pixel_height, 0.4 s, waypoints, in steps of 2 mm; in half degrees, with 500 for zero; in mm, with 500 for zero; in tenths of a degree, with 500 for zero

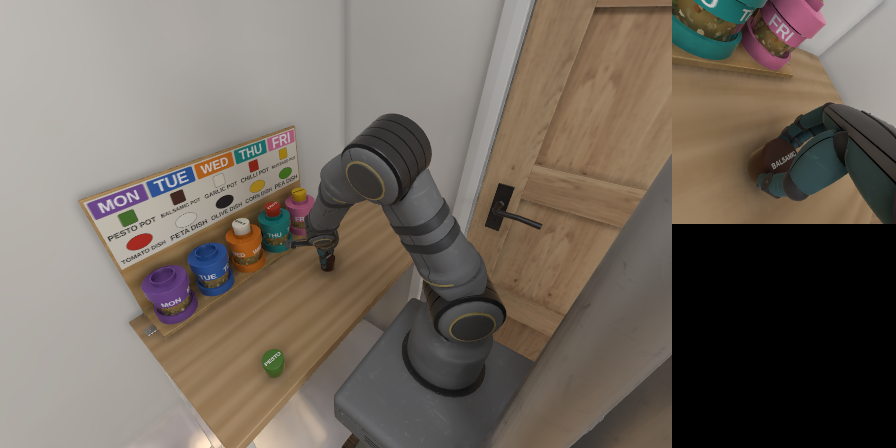R -36 574 639, 0 100 0, 16 0 99, 34, tips 13 16 104, 17 62 105, 3 64 105. Base. Camera 1486, -1 58 82, 100 2 0

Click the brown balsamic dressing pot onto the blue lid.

R315255468500496500484t504538484i500473491m501485496 B500500500
